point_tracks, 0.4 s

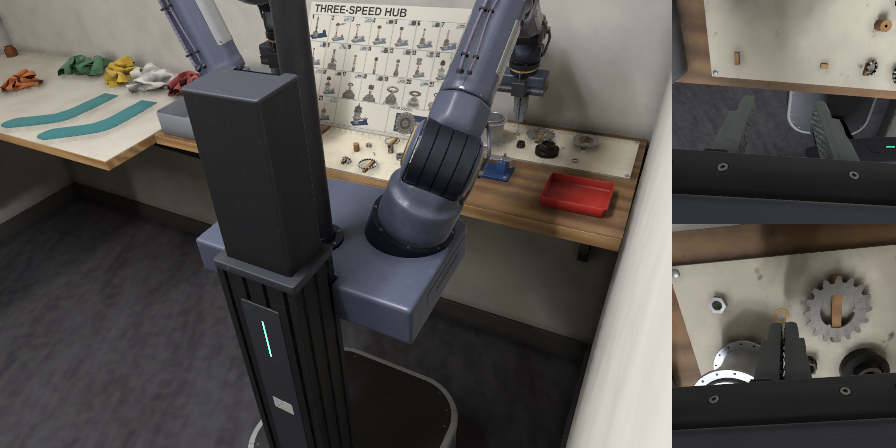R 468 -275 1335, 15 74 65, 86 23 -46, 2. L -114 -325 1297, 10 81 58, 85 23 -46, 50. Base. Camera 1501, -9 -81 -58
0: (522.8, 70.9, 1.256)
1: (514.5, 114.3, 1.340)
2: (523.2, 115.5, 1.330)
10: (281.3, 42.5, 1.227)
11: (300.6, 93.1, 1.281)
12: (277.5, 89.8, 1.313)
base: (0.000, 0.000, 0.000)

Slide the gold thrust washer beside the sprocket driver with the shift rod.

0: (524.4, 73.6, 1.244)
1: (516.3, 117.3, 1.327)
2: (524.4, 118.4, 1.318)
